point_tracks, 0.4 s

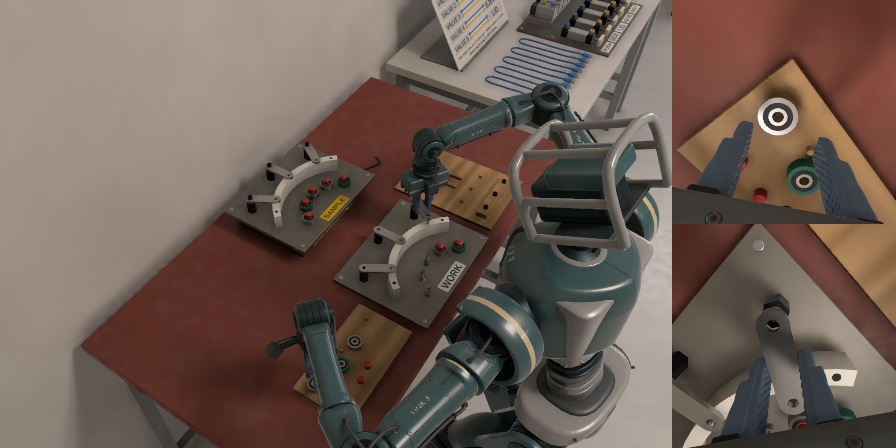R 225 -48 1611, 3 68 73, 92 -31 25, 23. L -39 317 1325, 3 68 73, -9 -73 68, 50. Base. Camera 1239, -3 -68 -74
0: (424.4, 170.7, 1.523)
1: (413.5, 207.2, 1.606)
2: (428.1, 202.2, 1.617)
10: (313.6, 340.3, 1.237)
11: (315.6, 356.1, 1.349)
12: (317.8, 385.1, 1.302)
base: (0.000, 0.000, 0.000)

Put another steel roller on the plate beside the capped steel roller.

0: (424.4, 170.7, 1.523)
1: (417.4, 205.8, 1.609)
2: (424.2, 203.5, 1.614)
10: (310.1, 345.8, 1.237)
11: (312.2, 361.3, 1.349)
12: (314.2, 390.5, 1.301)
